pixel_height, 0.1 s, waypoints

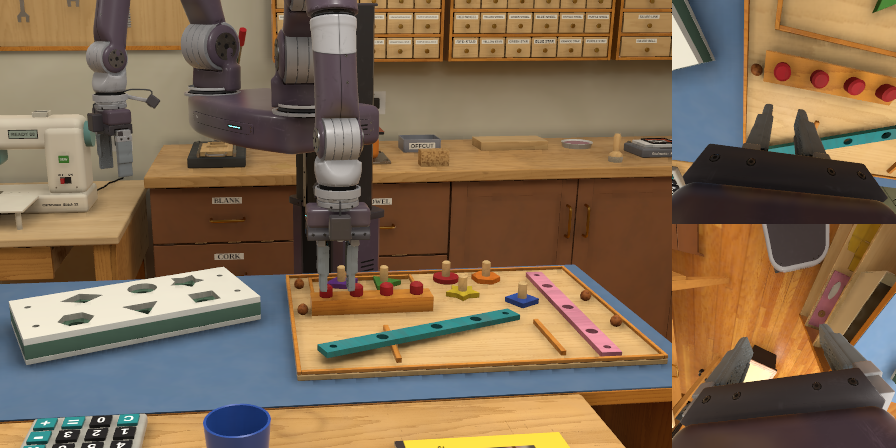R -461 334 1633, 0 100 0, 60 0 -80, 94. L 2 423 1171, -1 100 -3, 99 1 10, 32. Base. Camera 501, 0 27 96, 100 0 0

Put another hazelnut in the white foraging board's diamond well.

R115166167500500500500 L387278078499480499500 B500500500
